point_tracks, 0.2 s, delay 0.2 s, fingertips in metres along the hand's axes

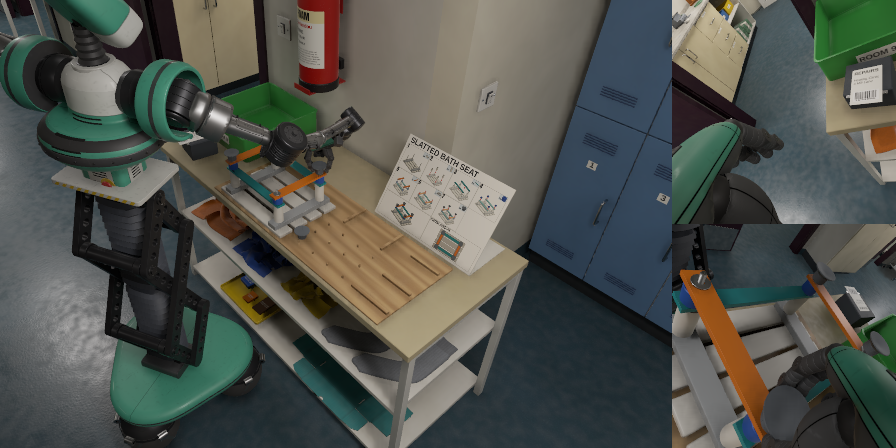R -55 -189 1839, -1 77 64, -96 -18 20, 29, tips 15 24 124, 23 69 125, 6 68 124, -10 40 63, -21 40 57. L -835 -433 1863, -2 77 64, -34 60 -72, 96, tips 15 12 123, 21 -106 124, 4 -106 125, -13 -107 122, -28 -104 102. Base. Camera 1220, 2 -76 -65
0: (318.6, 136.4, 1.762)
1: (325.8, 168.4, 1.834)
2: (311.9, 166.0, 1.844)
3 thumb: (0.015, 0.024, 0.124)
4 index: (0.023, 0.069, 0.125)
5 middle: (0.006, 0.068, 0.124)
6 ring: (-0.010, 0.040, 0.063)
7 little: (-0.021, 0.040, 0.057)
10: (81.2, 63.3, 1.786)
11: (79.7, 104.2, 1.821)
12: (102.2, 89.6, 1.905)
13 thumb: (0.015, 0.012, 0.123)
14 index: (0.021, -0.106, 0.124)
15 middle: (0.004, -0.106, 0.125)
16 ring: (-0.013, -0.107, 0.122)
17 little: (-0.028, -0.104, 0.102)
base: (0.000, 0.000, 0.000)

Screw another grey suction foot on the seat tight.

0: (318.3, 136.3, 1.762)
1: (320.5, 169.6, 1.828)
2: (316.5, 164.6, 1.851)
3 thumb: (0.017, 0.042, 0.119)
4 index: (0.023, 0.060, 0.123)
5 middle: (0.006, 0.063, 0.123)
6 ring: (-0.010, 0.040, 0.059)
7 little: (-0.021, 0.040, 0.054)
10: (80.8, 63.4, 1.785)
11: (79.2, 104.3, 1.821)
12: (101.8, 89.7, 1.905)
base: (0.000, 0.000, 0.001)
